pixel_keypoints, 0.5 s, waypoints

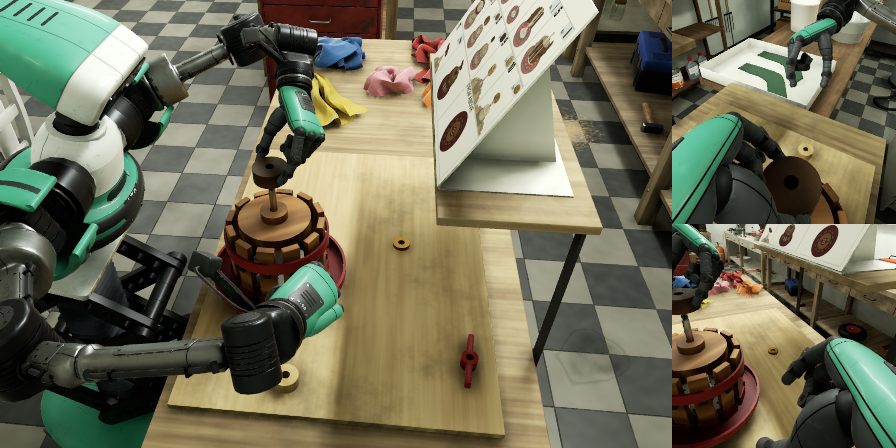R -61 97 779, -24 22 94, 75 -58 33, 37, tips 15 11 124, 15 82 125, 6 44 74, -10 41 66, -21 40 59. L -104 -90 933, -47 85 23, -63 -50 59, 33, tips 15 -12 125, 15 -76 125, 6 -45 63, -10 -43 56, -22 -42 51. Base. Camera 826, -1 -75 -66

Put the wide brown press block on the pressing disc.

R472588500t500500500i501501500m500500500r500500500l500500500 L470357535432444529444459539t501483498i503516497m500501500r500500500l501501501 B500500500
